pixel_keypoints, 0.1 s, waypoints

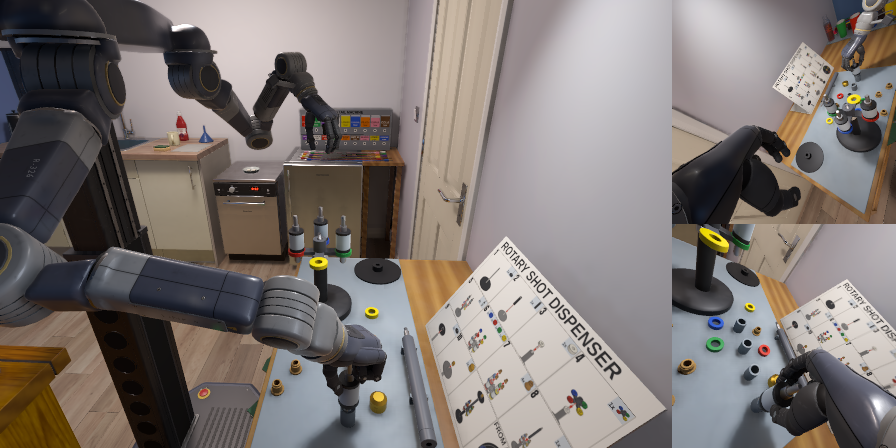R 21 254 544, 0 91 42, 76 -27 59, 27, tips 15 26 124, 24 68 126, 7 69 125, -10 40 61, -21 40 55. L -41 -215 933, 0 91 41, -80 -24 54, 44, tips 15 -17 124, 24 -76 125, 6 -76 125, -10 -40 66, -22 -39 59. Base. Camera 565, 0 -91 -42

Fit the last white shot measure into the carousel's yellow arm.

R512611479504709489518695473t502519494i499489497m500491497r500501497l500500499 L483316501476382500494386500t500500500i500500500m500500500r500500500l501500499 B500500500
